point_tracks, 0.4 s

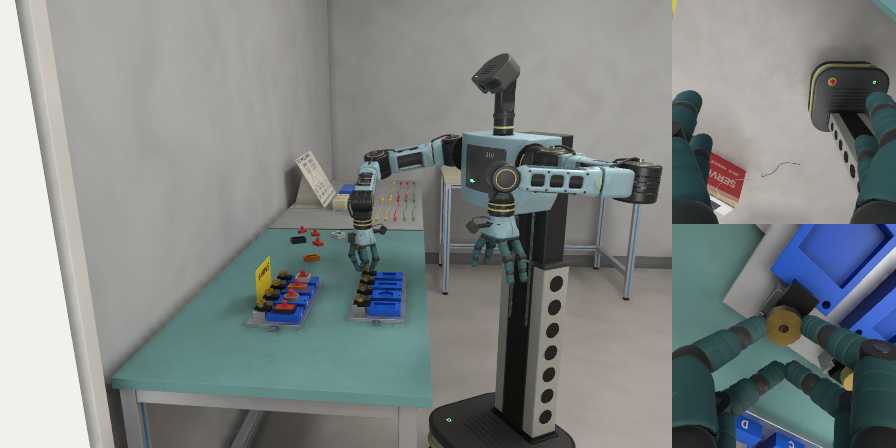R 89 140 1687, 3 97 25, 51 20 -83, 20, tips 19 -18 130, 19 18 131, -19 7 126, -19 -6 126. L 383 106 1234, 3 97 25, -37 -22 90, 112, tips 19 66 131, 19 -66 131, -19 -66 131, -19 66 131. Base. Camera 621, -3 -97 -25
0: (361.8, 230.6, 1.657)
1: (359.0, 264.8, 1.704)
2: (365.9, 268.1, 1.670)
3: (0.019, -0.018, 0.130)
4: (0.019, 0.018, 0.131)
5: (-0.019, 0.007, 0.126)
6: (-0.019, -0.006, 0.126)
10: (499.5, 218.8, 1.204)
11: (479.7, 260.0, 1.294)
12: (516.0, 276.8, 1.175)
13: (0.019, 0.066, 0.131)
14: (0.019, -0.066, 0.131)
15: (-0.019, -0.066, 0.131)
16: (-0.019, 0.066, 0.131)
base: (0.000, 0.000, 0.000)

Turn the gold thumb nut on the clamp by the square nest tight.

0: (361.8, 228.9, 1.676)
1: (364.3, 263.2, 1.716)
2: (360.2, 265.4, 1.696)
3: (0.019, -0.008, 0.126)
4: (0.019, 0.001, 0.124)
5: (-0.019, 0.001, 0.123)
6: (-0.019, -0.002, 0.124)
10: (499.6, 218.7, 1.204)
11: (479.7, 259.9, 1.294)
12: (516.1, 276.7, 1.175)
